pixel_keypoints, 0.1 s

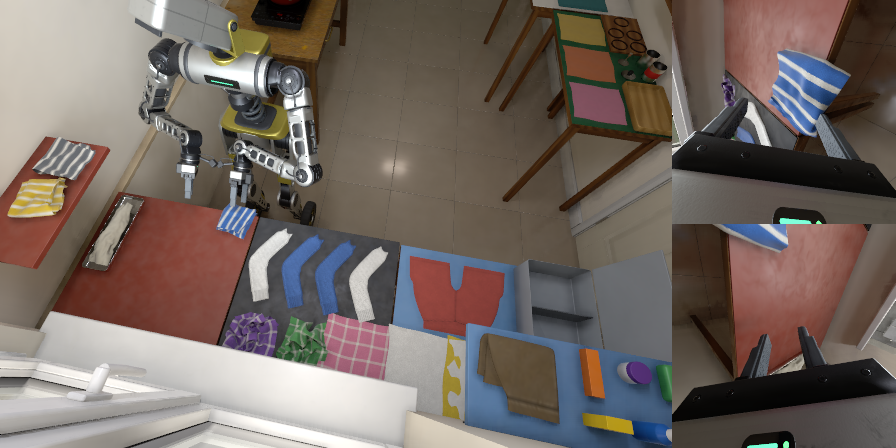R -564 -117 1248, -19 93 31, 27 36 -90, 39. L -385 -90 1288, -16 96 22, 11 -20 97, 96. Base. Camera 1980, 2 -44 -90

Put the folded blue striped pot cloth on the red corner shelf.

R355407500354450500352456500 L405420504407462503395468504 B500500500
